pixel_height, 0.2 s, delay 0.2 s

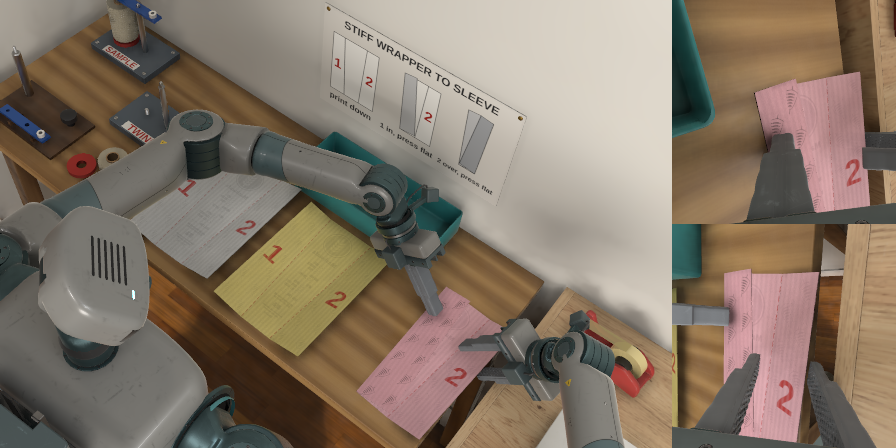R 316 1307 671, -41 82 41, 58 58 -58, 51. L 251 1323 783, 43 81 -39, 61 -58 -54, 0. Base. Camera 1340, 4 81 59, 100 -5 0

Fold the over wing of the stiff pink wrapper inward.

R468343057497500497500 L432307010500500501500 B500500500
